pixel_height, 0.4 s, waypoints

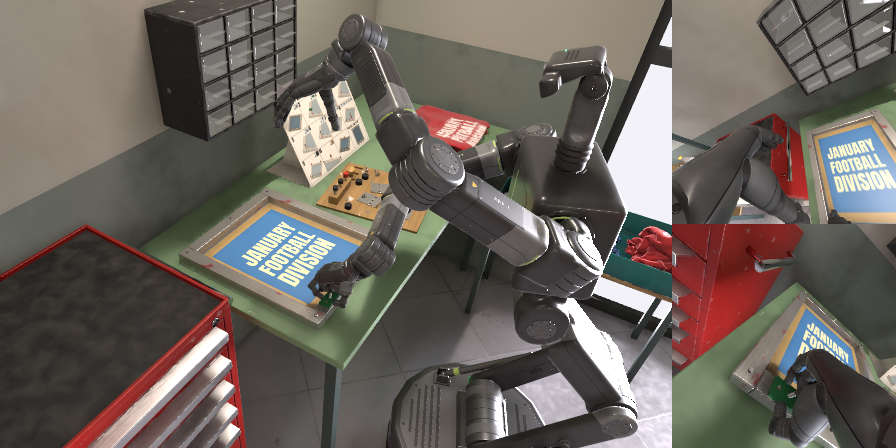R 26 951 897, 0 100 0, -88 0 48, 15, tips 18 26 107, 18 66 108, 6 45 63, -10 43 56, -22 42 51. L -35 500 992, 0 100 0, 98 0 -19, 96, tips 15 12 123, 21 -106 124, 4 -106 125, -13 -107 122, -28 -104 102. Base. Camera 975, 3 61 79, 100 -5 0

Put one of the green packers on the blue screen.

R328301023500500500504t500497500i500503500m500500500r500499500l500500500 L307121475 B500500500
